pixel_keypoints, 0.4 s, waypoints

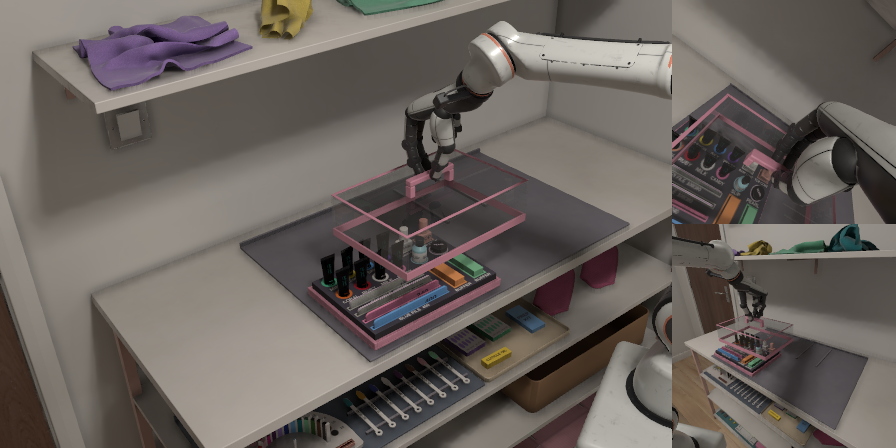R 181 -104 1442, 4 85 53, -58 -41 70, 9, tips 21 55 175, 34 85 178, 10 87 177, -15 61 80, -31 59 72. Base. Camera 931, -5 -85 -52

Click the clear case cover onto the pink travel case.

R569350467571442470564436466t505540481i495478491m498479490r500500500l501500500 B500500500
